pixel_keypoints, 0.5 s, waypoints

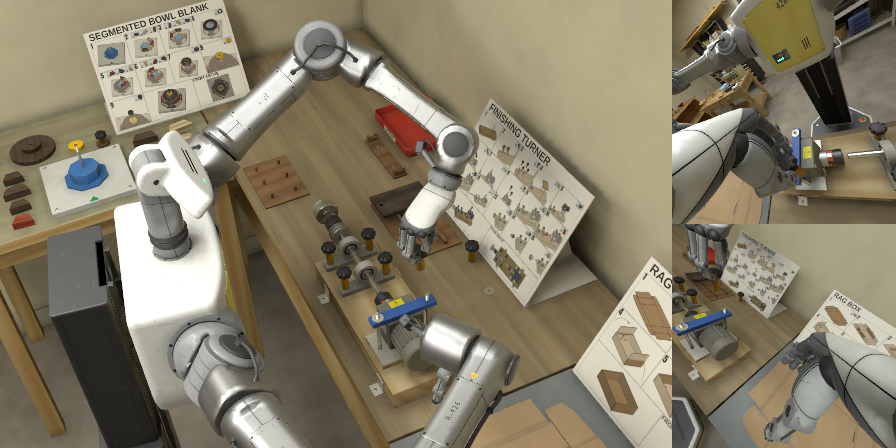R 210 270 1542, -16 69 70, 76 -37 54, 89, tips 10 -2 134, 25 104 136, 6 104 135, -12 104 131. L 167 51 1772, 10 73 68, 65 -56 51, 23, tips 15 -31 134, 26 -70 135, 6 -70 135, -11 -46 60. Base. Camera 1492, -9 -74 -66

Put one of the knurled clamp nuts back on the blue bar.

R637668500598752501639710499t500499500m500501499r500500500 L538517474540576474543591474t500481494i498509497m500510496r500500500 B500500500
